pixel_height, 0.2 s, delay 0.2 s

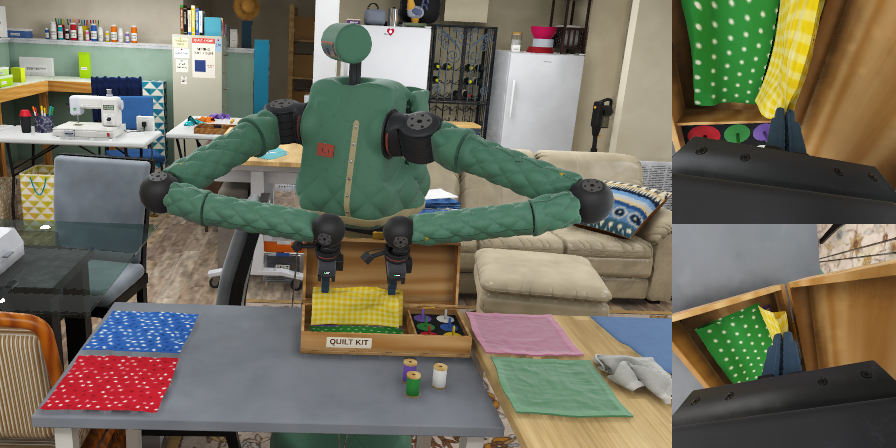R 1 700 1777, -1 93 38, -2 -38 93, 2. L 189 700 1781, -1 93 38, -3 -38 93, 2. Base. Camera 836, 1 28 96, 100 -5 0

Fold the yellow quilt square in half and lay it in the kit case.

R324295116498500500501 L391297116499501500499 B500500500
